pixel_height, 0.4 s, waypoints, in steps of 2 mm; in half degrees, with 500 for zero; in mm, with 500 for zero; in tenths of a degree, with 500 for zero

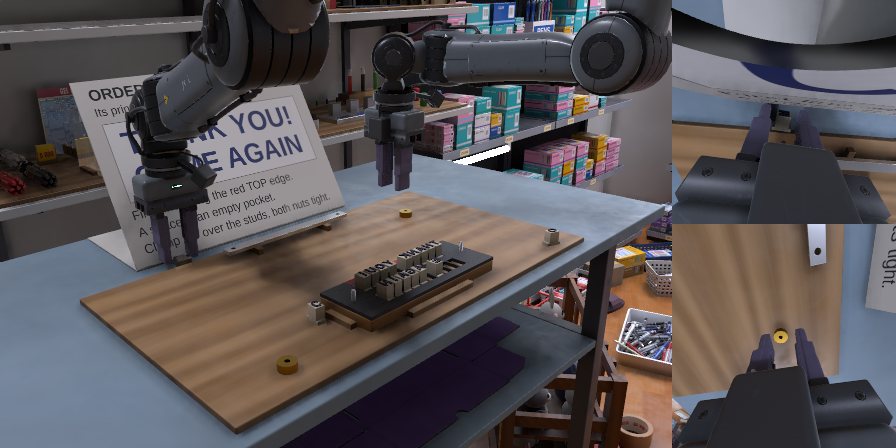R 91 300 1028, 0 100 0, -68 0 74, 28. L -249 356 871, 0 100 0, 79 0 61, 32. Base. Camera 1177, -1 34 94, 100 3 0

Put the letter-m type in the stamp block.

R393180439 L177251410500500500468
